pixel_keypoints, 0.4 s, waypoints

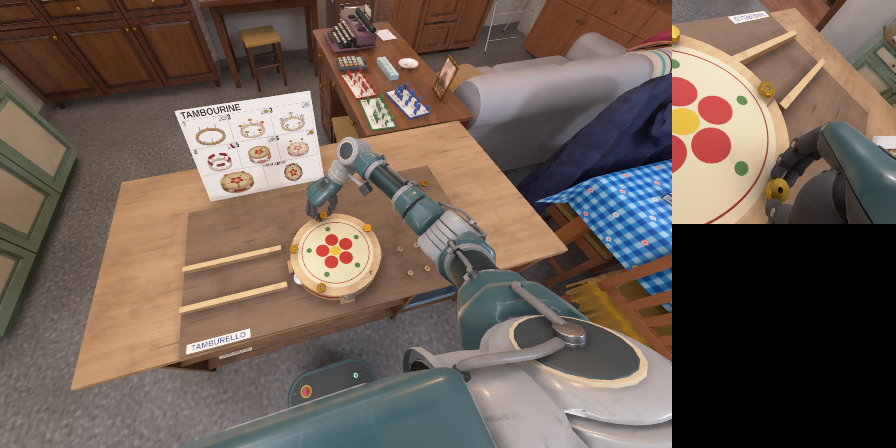R -38 -30 777, 1 54 84, -91 36 -21, 17, tips 15 31 124, 23 63 125, 6 63 125, -10 43 56, -22 42 51. Base. Camera 723, 0 -54 -84

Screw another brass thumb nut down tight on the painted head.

R484447498490487490483482508t503514496i498492498m500493497r500500500l501499501 B500500500
